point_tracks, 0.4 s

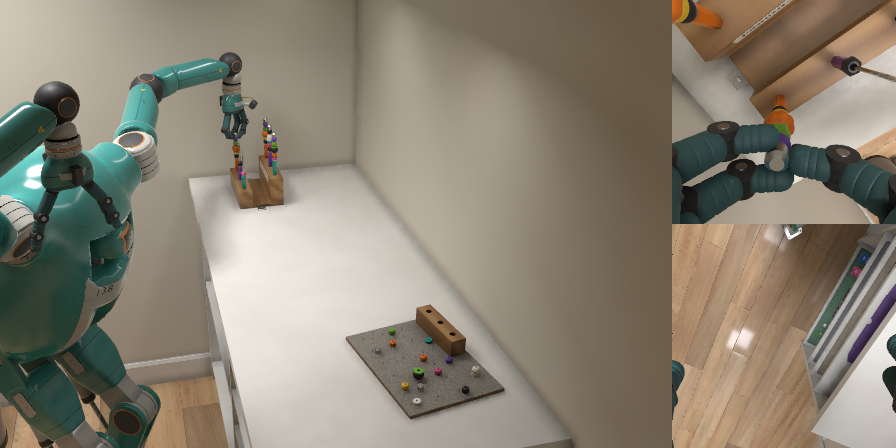R -464 12 1385, -1 90 43, 72 -30 63, 126, tips 0 -75 146, 12 74 147, -12 74 147. L -319 -270 2445, 0 91 42, -39 39 -83, 0, tips 0 10 129, 12 -11 132, -12 -1 128. Base. Camera 1772, 0 -90 -43
0: (65.5, 166.9, 1.333)
1: (35.6, 242.4, 1.339)
2: (111.7, 217.8, 1.431)
3: (0.000, -0.075, 0.146)
4: (0.012, 0.074, 0.147)
5: (-0.012, 0.074, 0.147)
10: (231.4, 100.2, 2.394)
11: (232.1, 138.2, 2.436)
12: (235.2, 136.3, 2.453)
13: (0.000, 0.010, 0.129)
14: (0.012, -0.011, 0.132)
15: (-0.012, -0.001, 0.128)
base: (0.000, 0.000, 0.000)

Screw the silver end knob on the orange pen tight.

0: (65.4, 166.8, 1.333)
1: (35.5, 242.4, 1.339)
2: (111.6, 217.7, 1.431)
10: (231.2, 100.4, 2.394)
11: (231.0, 138.9, 2.433)
12: (235.6, 136.1, 2.458)
13: (0.000, 0.015, 0.130)
14: (0.012, -0.014, 0.131)
15: (-0.012, -0.014, 0.130)
